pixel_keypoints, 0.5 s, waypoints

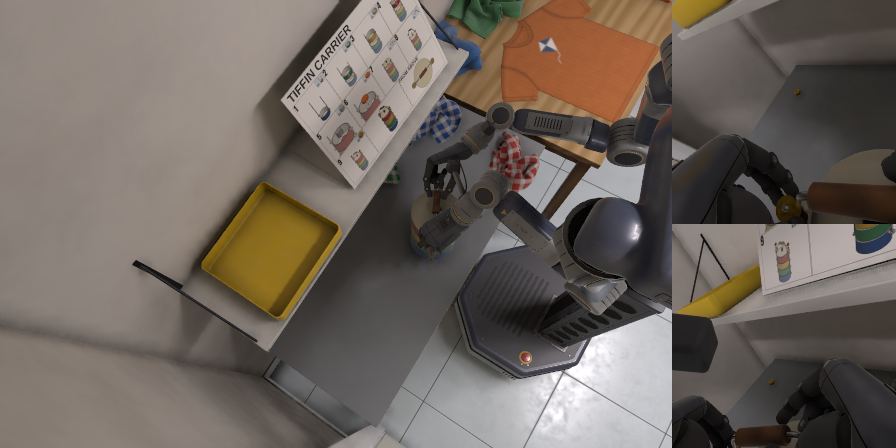R 254 -77 1261, -16 98 14, -96 -18 20, 9, tips 15 29 124, 15 64 125, 6 43 74, -10 40 66, -21 39 60. L 250 35 1270, 14 34 93, 89 -45 3, 15, tips 16 -32 124, 24 -62 125, 6 -63 125, -10 -40 61, -21 -40 56. Base. Camera 1484, -13 -34 -93

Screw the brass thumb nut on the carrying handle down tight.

R608382500604454501596451499t500501500i500500500m500500500r500500500l500500499 L599495499601519498593520501t499484495i499508497m500508497r500499496l500499497
